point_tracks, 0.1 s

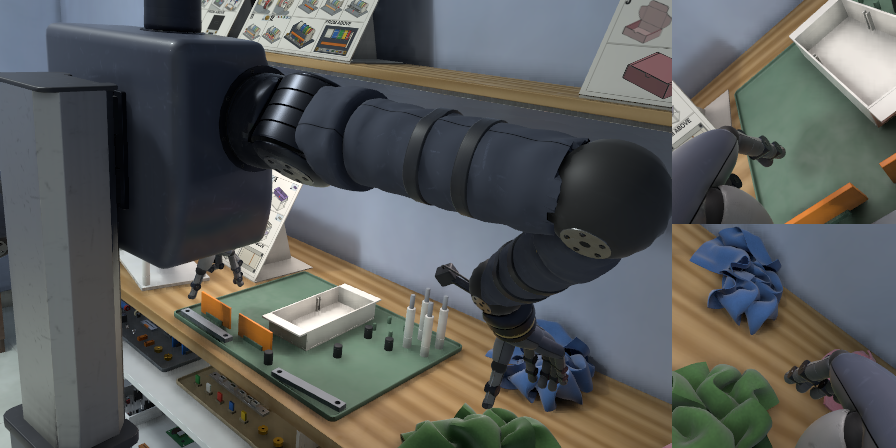R 263 244 928, -8 95 31, 78 -14 61, 96, tips 15 -12 123, 21 106 124, 4 106 125, -13 107 122, -28 104 102. L -258 135 1345, -8 95 31, -69 17 -70, 96, tips 17 13 123, 24 -106 124, 6 -107 125, -11 -41 72, -22 -38 68. Base. Camera 653, 8 -95 -31
0: (526.5, 314.6, 0.891)
1: (487.9, 399.6, 0.893)
2: (535.5, 376.2, 0.964)
3: (0.015, -0.012, 0.123)
4: (0.021, 0.106, 0.124)
5: (0.004, 0.106, 0.125)
6: (-0.013, 0.107, 0.122)
7: (-0.028, 0.104, 0.102)
10: (216.4, 233.1, 1.308)
11: (192.1, 292.4, 1.305)
12: (236.8, 279.3, 1.386)
13: (0.017, 0.013, 0.123)
14: (0.024, -0.106, 0.124)
15: (0.006, -0.107, 0.125)
16: (-0.011, -0.041, 0.072)
17: (-0.022, -0.038, 0.068)
base: (0.000, 0.000, 0.000)

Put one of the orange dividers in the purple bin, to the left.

0: (526.5, 314.6, 0.891)
1: (487.9, 399.6, 0.893)
2: (535.6, 376.2, 0.964)
10: (216.4, 233.1, 1.308)
11: (192.1, 292.4, 1.305)
12: (236.9, 279.4, 1.386)
13: (0.015, 0.013, 0.123)
14: (0.023, -0.106, 0.125)
16: (-0.010, -0.041, 0.069)
17: (-0.021, -0.038, 0.063)
